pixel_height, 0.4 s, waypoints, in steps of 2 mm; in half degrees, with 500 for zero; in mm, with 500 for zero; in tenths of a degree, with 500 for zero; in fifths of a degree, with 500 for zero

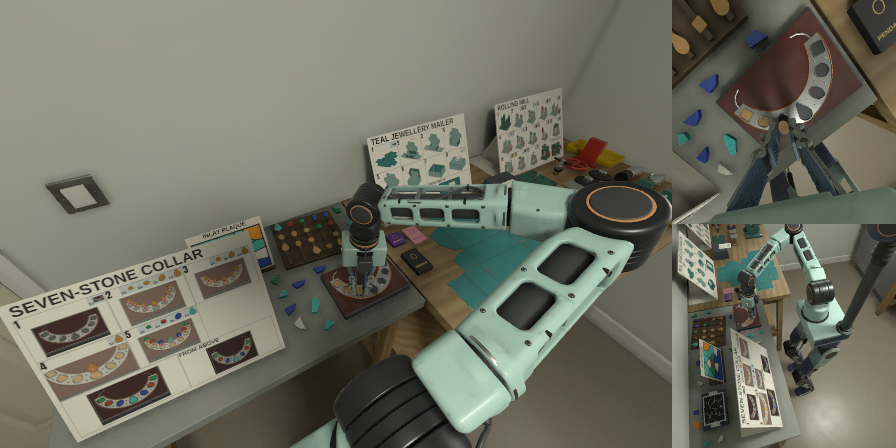R 62 640 443, 0 100 1, 100 0 2, 17. Base. Head -29 43. Camera 1557, 0 68 73, 100 0 0

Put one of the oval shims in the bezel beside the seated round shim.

R359285457500501500499 B500500500
